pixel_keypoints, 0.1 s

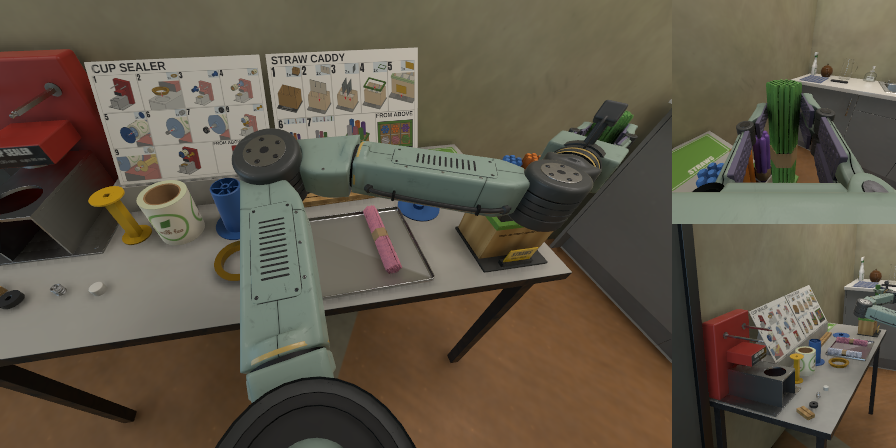R 447 -149 454, 75 -46 47, 66 51 -55, 40. Base. Camera 550, 0 -70 -72

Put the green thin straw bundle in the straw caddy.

R730409571742360541777378551 B500500500
